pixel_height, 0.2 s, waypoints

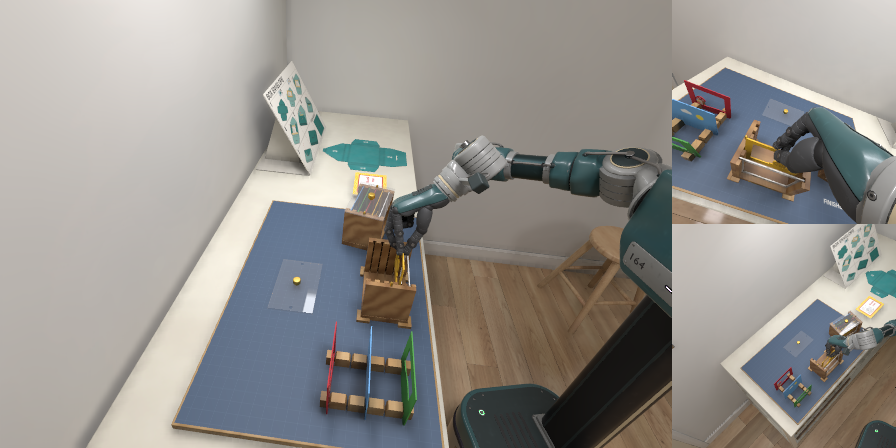R 166 479 560, -10 94 -31, -98 -4 17, 0, tips 16 39 125, 24 51 126, 7 52 125, -10 43 56, -22 41 51. Base. Camera 642, 4 61 79, 100 -6 0

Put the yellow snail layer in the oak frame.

R398261124500500501500t502516495i498494498m499492496r500500500l500500500 B500500500
